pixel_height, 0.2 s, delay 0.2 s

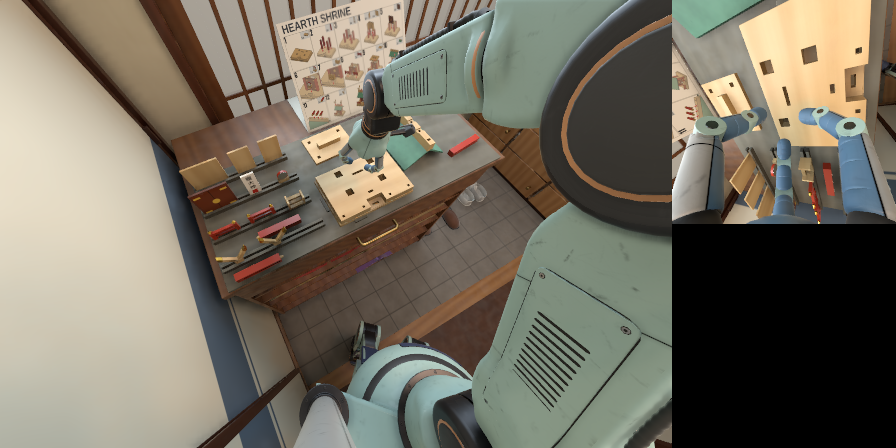R 65 513 427, -10 96 26, -32 22 -92, 42, tips 0 -31 146, 24 14 146, -24 14 146. Base. Camera 641, 0 91 42, 100 0 0

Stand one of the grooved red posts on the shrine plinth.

R358158124502497500483t500504500i496497500m504497500
